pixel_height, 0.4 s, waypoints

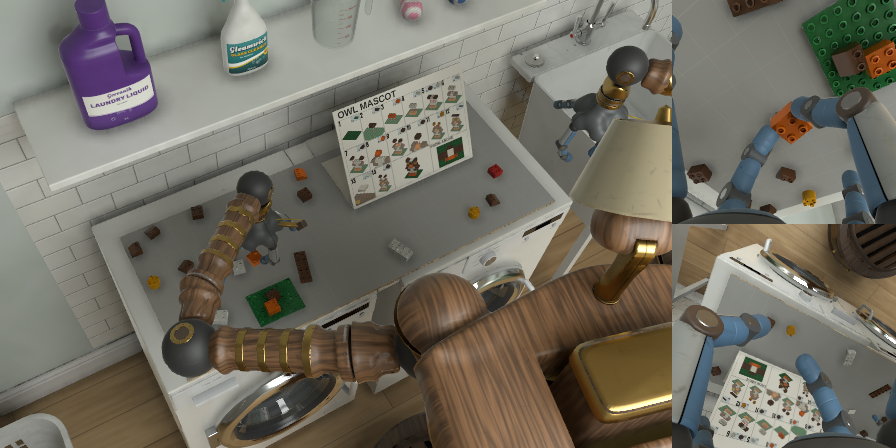R 654 1290 1089, 0 100 0, -97 0 -25, 44, tips 0 -32 179, 146 0 158, 0 32 179, -146 0 158. L -121 1573 959, -2 100 1, 69 2 -73, 25, tips 0 23 178, 121 0 175, 0 -22 178, -119 0 175. Base. Camera 1674, 4 83 56, 100 -5 0

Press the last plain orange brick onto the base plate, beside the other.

R580152384500500500499t500500500i501500499m500500500r499500499 L283282086499526499485t500478487i495500502m500531480r504500502 B500500500
